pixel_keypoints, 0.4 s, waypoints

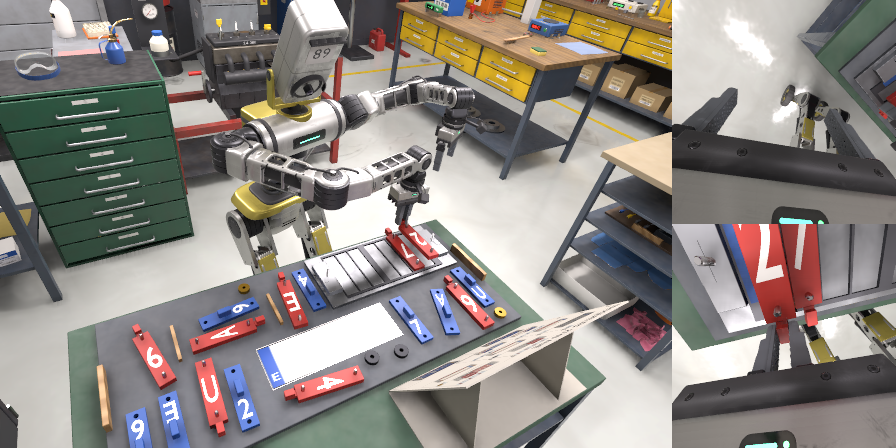R 200 -13 1276, -12 80 59, -87 19 -45, 14. L 352 -210 1363, -7 77 63, -55 50 -67, 110. Base. Camera 860, 7 -77 -63

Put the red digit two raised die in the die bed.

R571447506565496503561498508 L615352500598415500613391500 B500500500
